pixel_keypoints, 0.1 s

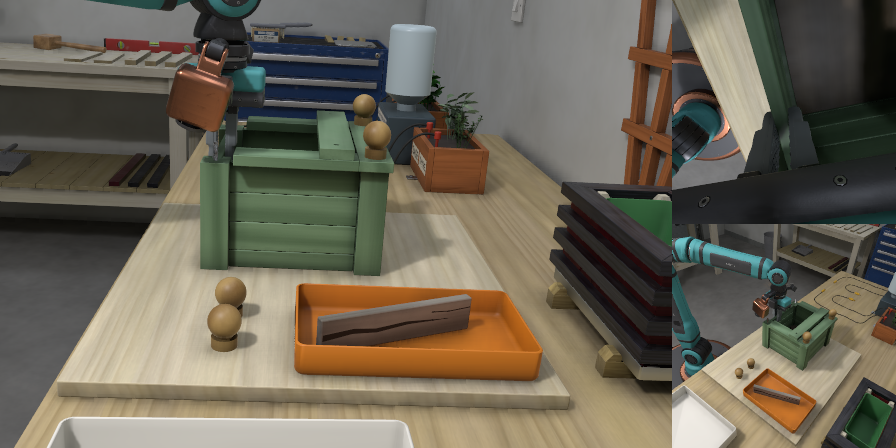R -157 -93 980, -6 94 33, 100 4 6, 11. Camera 396, 6 -94 -33

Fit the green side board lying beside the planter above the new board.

R386266501360397499411401502
